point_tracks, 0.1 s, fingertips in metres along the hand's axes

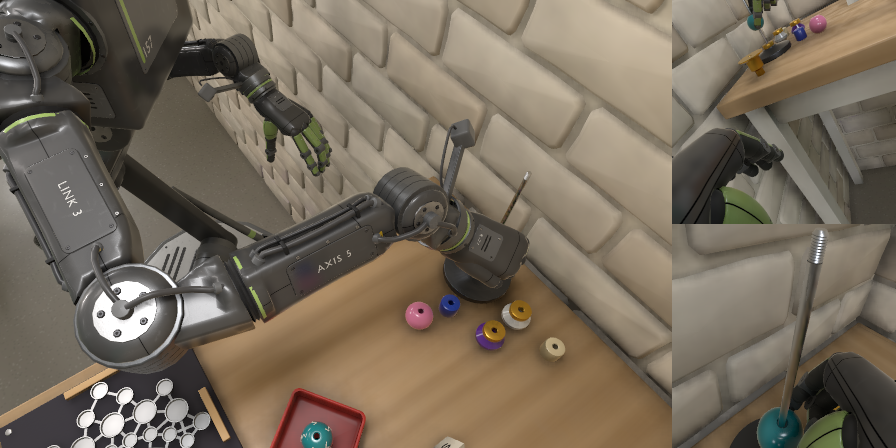R 221 32 669, 22 14 97, 88 39 -26, 20, tips 15 23 124, 15 70 126, 6 45 63, -10 43 56, -22 42 51. L -84 -120 918, 12 78 61, -82 -27 50, 96, tips 15 12 123, 21 -106 124, 4 -106 125, -13 -107 122, -28 -104 102. Base. Camera 1553, 1 -56 -83
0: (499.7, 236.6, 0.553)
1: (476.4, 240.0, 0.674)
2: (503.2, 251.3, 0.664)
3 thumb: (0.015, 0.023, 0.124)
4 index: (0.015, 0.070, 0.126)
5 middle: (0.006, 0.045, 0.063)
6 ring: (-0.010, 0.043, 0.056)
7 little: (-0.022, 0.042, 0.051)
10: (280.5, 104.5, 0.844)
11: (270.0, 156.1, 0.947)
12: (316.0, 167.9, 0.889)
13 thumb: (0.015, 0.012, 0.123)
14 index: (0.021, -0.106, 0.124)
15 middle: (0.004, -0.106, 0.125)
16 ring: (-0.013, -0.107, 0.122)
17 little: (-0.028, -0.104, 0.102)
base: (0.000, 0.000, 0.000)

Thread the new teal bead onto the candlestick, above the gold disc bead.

0: (491.9, 249.6, 0.578)
1: (475.8, 252.7, 0.697)
2: (491.9, 259.5, 0.691)
3 thumb: (0.016, 0.030, 0.123)
4 index: (0.016, 0.062, 0.124)
5 middle: (0.006, 0.045, 0.062)
6 ring: (-0.010, 0.042, 0.056)
7 little: (-0.021, 0.042, 0.051)
10: (280.4, 104.6, 0.845)
11: (269.9, 156.1, 0.947)
12: (316.0, 167.9, 0.889)
